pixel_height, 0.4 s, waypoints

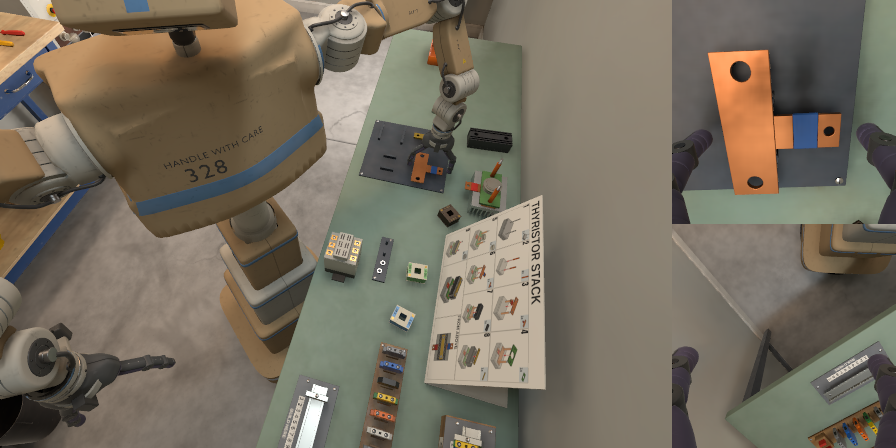R -347 628 66, 0 100 0, 82 0 57, 126, tips 0 -74 146, 0 74 147. L 300 889 757, 0 100 0, 96 0 -27, 112, tips 0 64 146, 0 -64 147. Base. Camera 918, 0 86 52, 100 1 0

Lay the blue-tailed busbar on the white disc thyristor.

R123389290500500500500 L428167021500502500501t500500500i500500500 B500499500
